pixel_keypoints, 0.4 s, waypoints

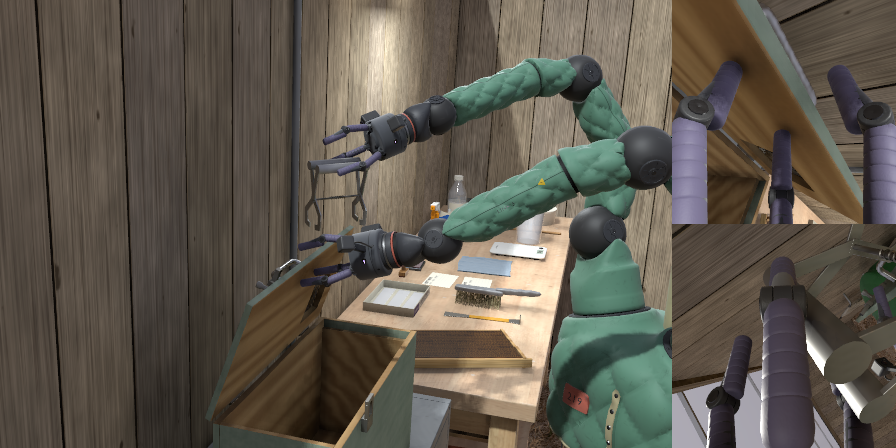R -6 -127 1532, -87 38 -31, 23 87 43, 62. L -46 77 1425, -91 20 37, -27 -95 -14, 63. Camera 1800, 3 -97 -25

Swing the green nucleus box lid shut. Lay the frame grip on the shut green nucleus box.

R548362495495379494501418495 L552561496483545496496612496
